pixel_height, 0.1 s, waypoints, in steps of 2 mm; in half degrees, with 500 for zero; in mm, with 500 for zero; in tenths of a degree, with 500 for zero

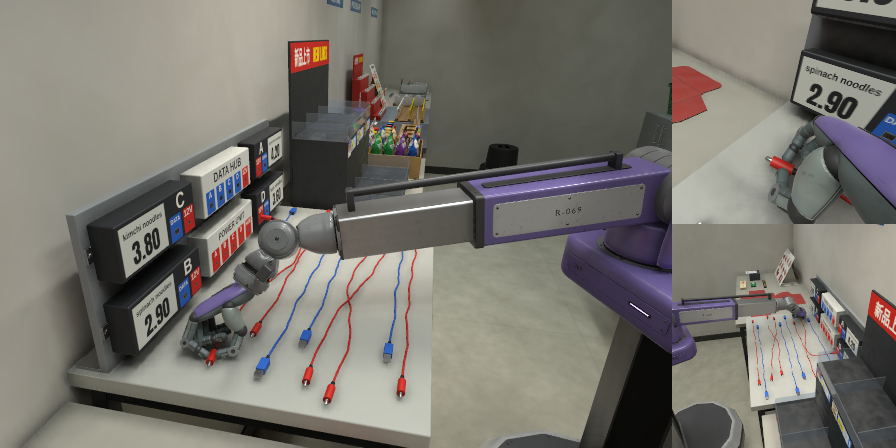R -193 508 605, 4 89 -45, -100 2 -4, 0, tips 18 36 104, 20 59 104, 6 33 77, -8 29 70, -17 31 61. Base. Camera 1354, 1 39 92, 100 -2 0

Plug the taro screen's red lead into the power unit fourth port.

R213330448500515500501t500502498i500496497m500500500r500500499l500500501 B500500500
